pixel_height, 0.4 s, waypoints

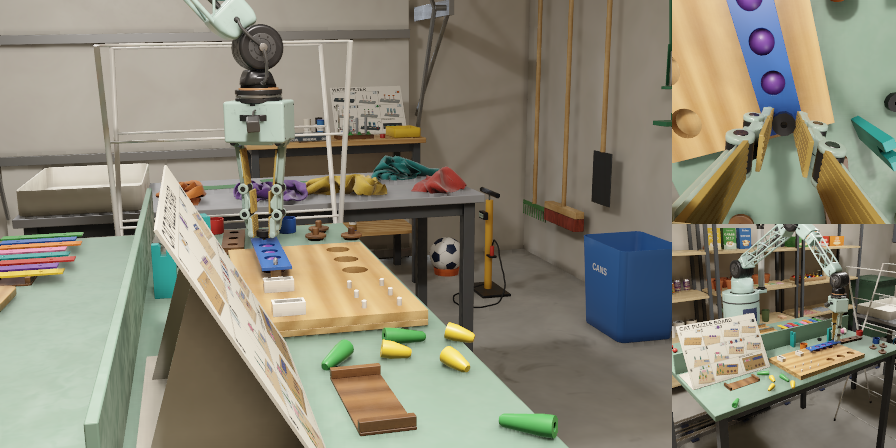R -149 314 1528, 0 100 0, -98 0 21, 29. Base. Camera 396, 0 20 98, 100 2 0

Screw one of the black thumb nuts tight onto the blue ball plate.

R263223083500557500471 B500500500
